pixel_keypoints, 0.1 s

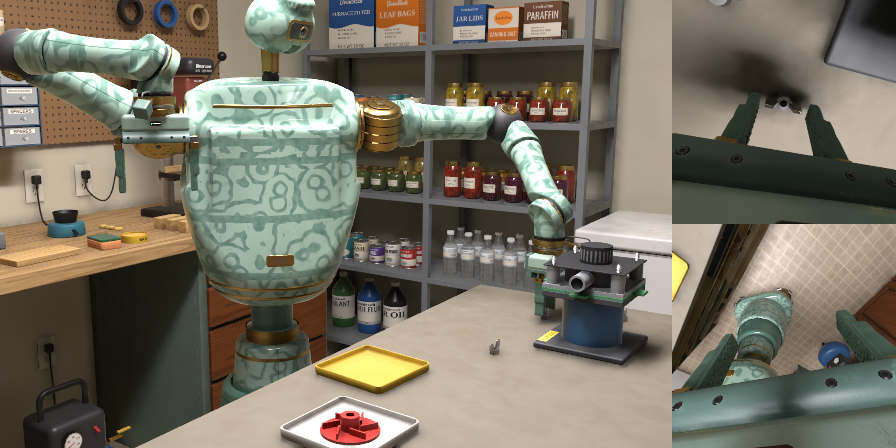R -308 -68 1302, 0 98 18, -98 4 -22, 110. L 454 179 1626, 0 98 18, -58 15 -80, 52. Base. Camera 493, 0 -98 -18

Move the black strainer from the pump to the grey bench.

L711515495 B500500500
